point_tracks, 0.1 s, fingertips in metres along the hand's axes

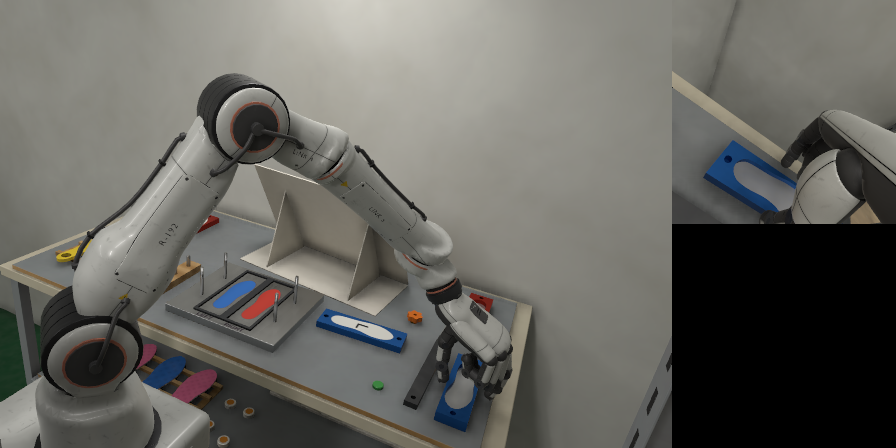R 255 305 990, -12 91 40, 91 26 -33, 44, tips 21 20 177, 22 109 178, 9 62 106, -14 57 94, -30 56 85. Base. Camera 683, 11 -91 -39
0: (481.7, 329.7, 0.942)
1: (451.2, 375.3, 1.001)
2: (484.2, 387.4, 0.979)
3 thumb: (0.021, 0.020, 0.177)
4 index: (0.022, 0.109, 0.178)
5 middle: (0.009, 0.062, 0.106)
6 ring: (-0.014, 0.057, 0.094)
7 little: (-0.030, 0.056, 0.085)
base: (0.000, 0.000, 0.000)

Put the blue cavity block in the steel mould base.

0: (479.5, 329.2, 0.944)
1: (452.1, 376.0, 1.001)
2: (480.1, 386.1, 0.983)
3 thumb: (0.022, 0.030, 0.176)
6 ring: (-0.015, 0.057, 0.094)
7 little: (-0.030, 0.055, 0.085)
